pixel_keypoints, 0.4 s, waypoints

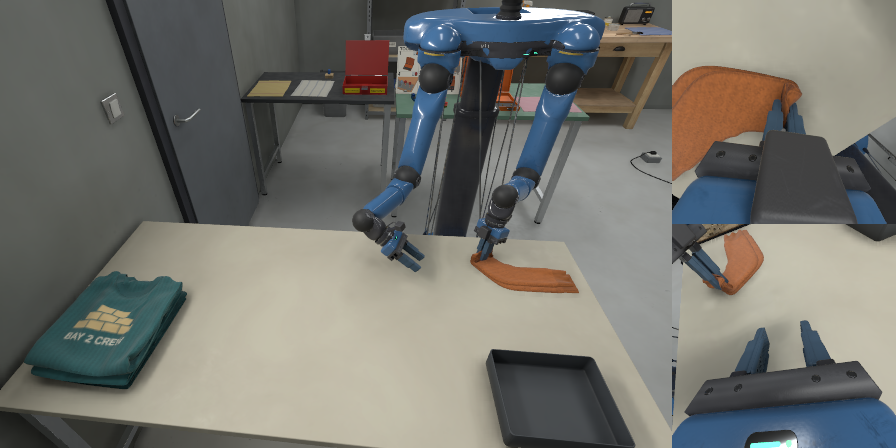R 267 124 1208, 79 61 5, -39 58 -72, 45. L 503 108 1272, -15 88 46, -50 -47 73, 9. Base. Camera 907, -3 -79 -62

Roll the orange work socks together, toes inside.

L661504484643542492647547499
